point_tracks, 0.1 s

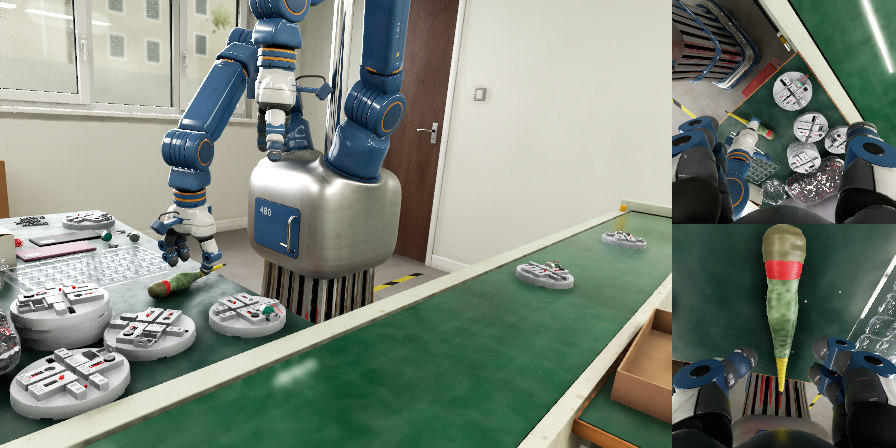R -285 69 915, -8 93 35, -86 -24 44, 50, tips 0 -37 116, 15 36 117, -15 36 117. L -102 -130 754, -8 97 24, 15 25 -96, 115, tips 0 72 116, 15 -70 117, -16 -70 117. Camera 360, 8 -97 -24
0: (189.1, 200.0, 0.874)
1: (204.0, 262.6, 0.900)
2: (178.2, 253.0, 0.931)
3: (0.000, -0.037, 0.116)
4: (0.015, 0.036, 0.117)
5: (-0.015, 0.036, 0.117)
10: (275.9, 66.3, 0.725)
11: (273.7, 147.5, 0.690)
12: (271.6, 140.1, 0.818)
13: (0.000, 0.072, 0.116)
14: (0.015, -0.070, 0.117)
15: (-0.016, -0.070, 0.117)

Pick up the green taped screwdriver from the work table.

0: (190.0, 207.4, 0.879)
1: (204.9, 269.5, 0.905)
2: (179.0, 259.6, 0.936)
14: (0.015, -0.070, 0.118)
15: (-0.016, -0.070, 0.118)
